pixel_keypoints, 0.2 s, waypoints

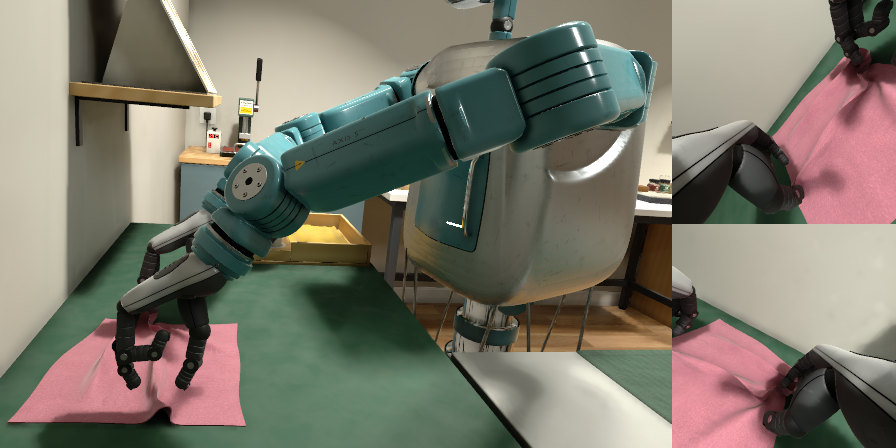R -228 112 713, -3 100 -6, -99 -4 -14, 23, tips 15 20 124, 15 74 125, 7 43 74. L -186 160 533, -6 100 8, 99 5 14, 20, tips 16 -23 124, 16 -72 124, 6 -43 73. Base. Camera 1131, 9 -97 -22

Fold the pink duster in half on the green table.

R354494495363621498337620499t501503499i501496500m500500499 L344561499358728504323729505t499499501i499501501m500500501 B500500500
